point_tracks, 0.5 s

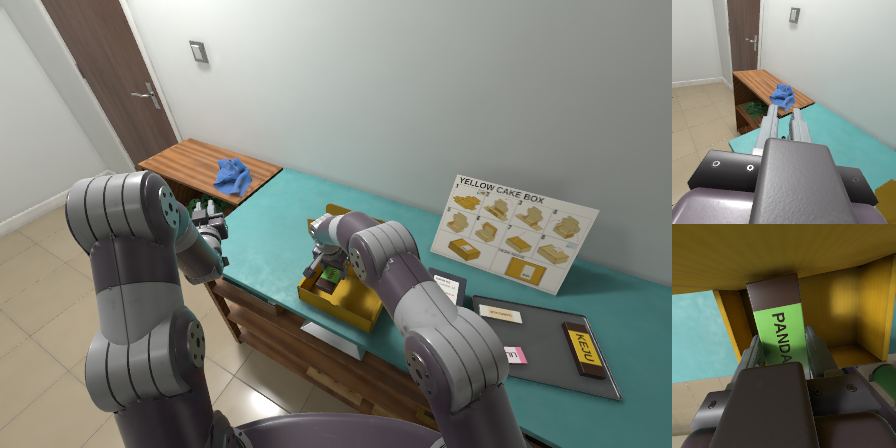R -3 144 871, 10 58 81, 89 32 -34, 55. L -344 -43 747, -32 -58 75, 95 -22 24, 19. Base. Camera 1626, 0 -72 -69
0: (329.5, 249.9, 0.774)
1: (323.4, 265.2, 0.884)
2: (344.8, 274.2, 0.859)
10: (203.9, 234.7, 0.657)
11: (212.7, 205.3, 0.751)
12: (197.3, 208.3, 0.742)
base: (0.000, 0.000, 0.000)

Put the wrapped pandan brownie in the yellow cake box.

0: (327.9, 249.4, 0.775)
1: (323.1, 264.9, 0.883)
2: (341.8, 273.0, 0.862)
10: (204.1, 234.7, 0.656)
11: (212.8, 205.3, 0.750)
12: (197.4, 208.3, 0.741)
